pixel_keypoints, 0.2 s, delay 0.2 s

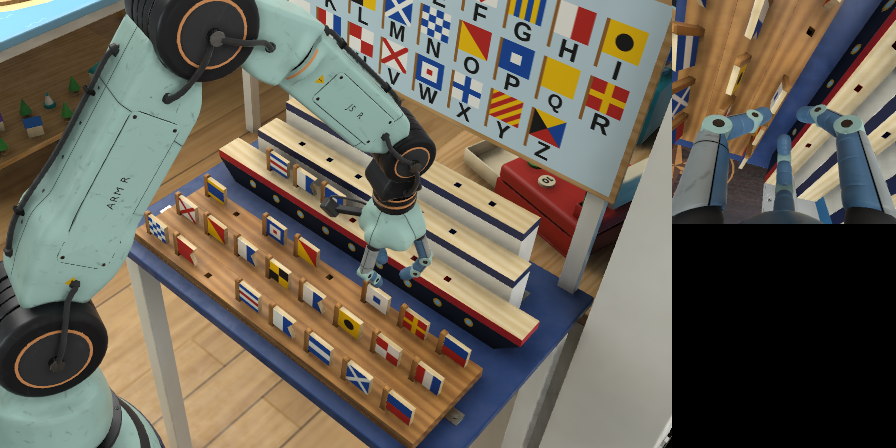R 78 68 1180, -1 67 74, 68 -54 50, 34, tips 0 -25 146, 22 13 146, -22 13 146. Base. Camera 1733, 2 -72 -69

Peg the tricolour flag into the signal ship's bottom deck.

R584560449564657452589620455t500500500i500500500m500500500
